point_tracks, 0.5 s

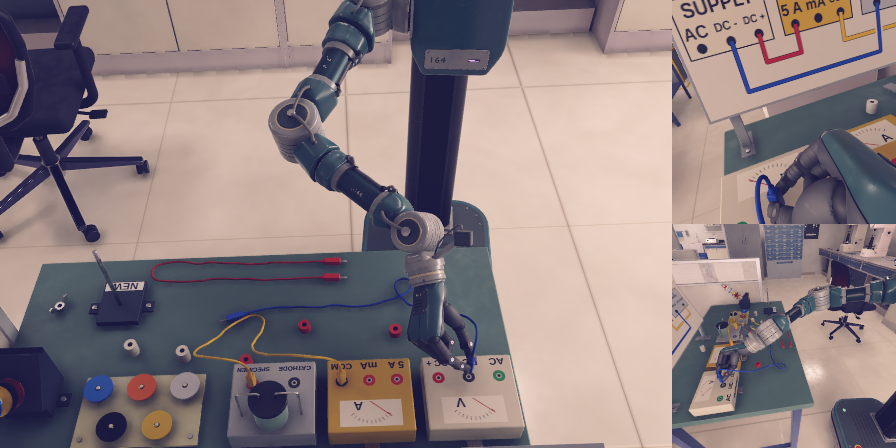R 211 220 1068, 64 74 21, -55 63 -55, 0, tips 15 37 124, 16 58 125, 7 45 63, -10 43 56, -22 42 51. Base. Camera 1039, -4 -66 -75
0: (419.9, 306.3, 1.043)
1: (468.2, 354.5, 1.073)
2: (462.8, 363.7, 1.062)
3: (0.015, 0.037, 0.124)
4: (0.016, 0.058, 0.125)
5: (0.007, 0.045, 0.063)
6: (-0.010, 0.043, 0.056)
7: (-0.022, 0.042, 0.051)
base: (0.000, 0.000, 0.000)

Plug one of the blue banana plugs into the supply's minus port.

0: (421.1, 308.6, 1.044)
1: (469.3, 356.8, 1.074)
2: (463.8, 366.0, 1.063)
3: (0.017, 0.051, 0.119)
4: (0.019, 0.043, 0.120)
5: (0.007, 0.045, 0.062)
7: (-0.021, 0.041, 0.051)
